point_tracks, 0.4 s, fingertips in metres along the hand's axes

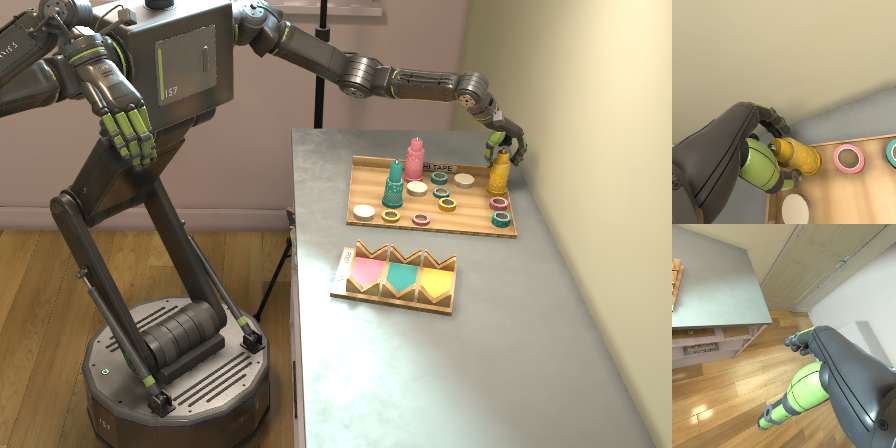R -343 -132 1358, -5 83 56, 75 40 -52, 96, tips 15 -12 123, 21 106 124, 4 106 125, -13 107 122, -28 104 102. L 408 -154 2030, -4 83 55, -94 15 -29, 53, tips 15 -13 124, 24 -80 125, 7 -81 125, -10 -40 66, -21 -40 59. Base. Camera 1081, 5 -83 -56
0: (118.8, 74.1, 1.291)
1: (103.9, 129.8, 1.388)
2: (148.0, 154.8, 1.328)
3 thumb: (0.015, -0.012, 0.123)
4 index: (0.021, 0.106, 0.124)
5 middle: (0.004, 0.106, 0.125)
6 ring: (-0.013, 0.107, 0.122)
7 little: (-0.028, 0.104, 0.102)
10: (509.5, 115.8, 1.963)
11: (488.5, 162.0, 2.019)
12: (514.8, 158.3, 2.040)
13 thumb: (0.015, -0.013, 0.124)
14 index: (0.024, -0.080, 0.125)
15 middle: (0.007, -0.081, 0.125)
16 ring: (-0.010, -0.040, 0.066)
17 little: (-0.021, -0.040, 0.059)
base: (0.000, 0.000, 0.000)

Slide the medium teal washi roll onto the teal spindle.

0: (118.7, 73.9, 1.291)
1: (103.9, 129.7, 1.388)
2: (148.1, 154.6, 1.328)
10: (513.7, 107.6, 1.910)
11: (491.3, 154.5, 1.969)
12: (519.8, 152.4, 1.983)
13 thumb: (0.015, -0.012, 0.124)
17 little: (-0.021, -0.039, 0.060)
